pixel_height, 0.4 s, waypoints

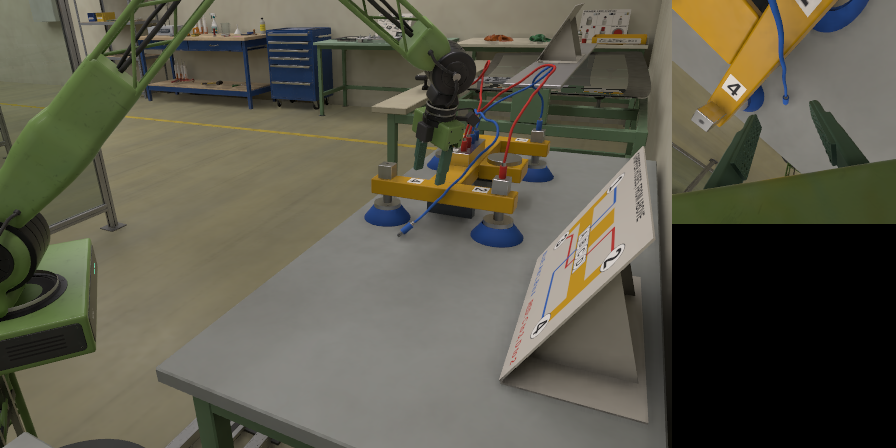R 195 374 1107, -9 98 20, 51 22 -83, 64. Base. Camera 533, -1 40 91, 100 4 0

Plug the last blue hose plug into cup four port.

R418195115507486511500 B500500500
